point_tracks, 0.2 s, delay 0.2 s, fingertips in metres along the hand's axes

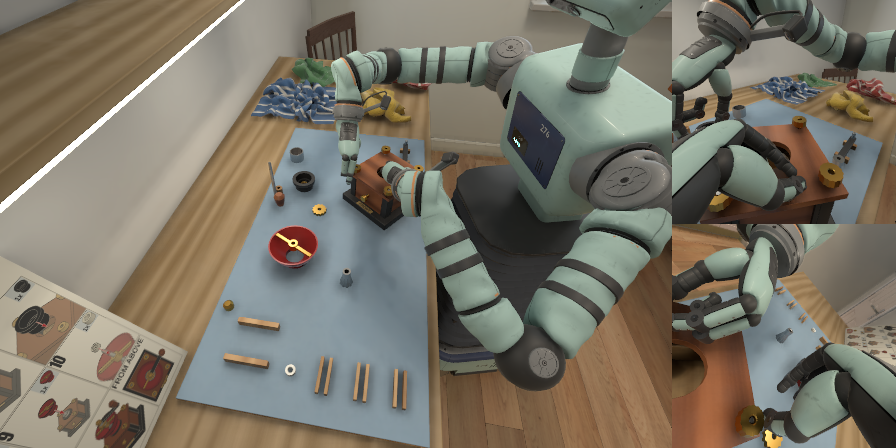R 31 -112 730, -1 66 75, -12 75 -65, 11, tips 13 25 103, 13 60 105, 5 37 62. L 156 -106 733, 46 1 89, 77 49 -41, 0, tips 17 -31 103, 15 -46 104, 5 -37 61. Camera 594, 0 -66 -76
0: (351.1, 125.8, 0.640)
1: (349.5, 168.6, 0.740)
2: (348.2, 177.5, 0.720)
3 thumb: (0.013, 0.025, 0.103)
4 index: (0.013, 0.060, 0.105)
5 middle: (0.005, 0.037, 0.062)
10: (387.1, 167.2, 0.627)
11: (408.1, 177.8, 0.729)
12: (400.5, 174.0, 0.737)
13 thumb: (0.017, -0.031, 0.103)
14 index: (0.015, -0.046, 0.104)
15 middle: (0.005, -0.037, 0.061)

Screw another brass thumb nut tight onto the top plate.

0: (350.6, 125.3, 0.644)
1: (349.4, 166.2, 0.748)
2: (347.6, 178.7, 0.720)
3 thumb: (0.013, 0.012, 0.105)
5 middle: (0.005, 0.036, 0.062)
10: (386.8, 170.6, 0.635)
11: (408.4, 181.7, 0.736)
12: (399.5, 177.3, 0.746)
13 thumb: (0.013, -0.028, 0.104)
14 index: (0.013, -0.051, 0.105)
